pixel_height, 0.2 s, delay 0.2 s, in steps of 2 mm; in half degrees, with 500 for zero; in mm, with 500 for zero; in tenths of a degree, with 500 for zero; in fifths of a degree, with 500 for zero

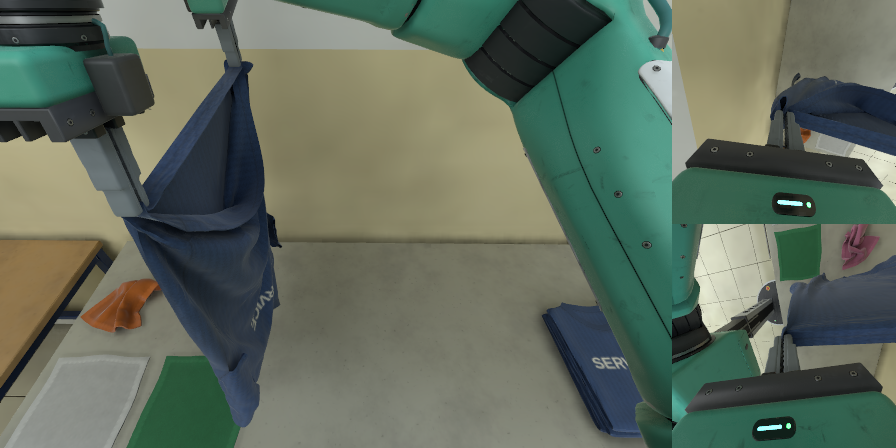R -186 178 202, 0 98 -18, 0 18 98, 2. L -182 176 584, 0 97 23, 0 23 -97, 4. Base. Head 0 46. Camera 1730, 0 72 69, 100 0 0

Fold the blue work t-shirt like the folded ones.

R127198776500500500499 L233056777500500500499 B500500500
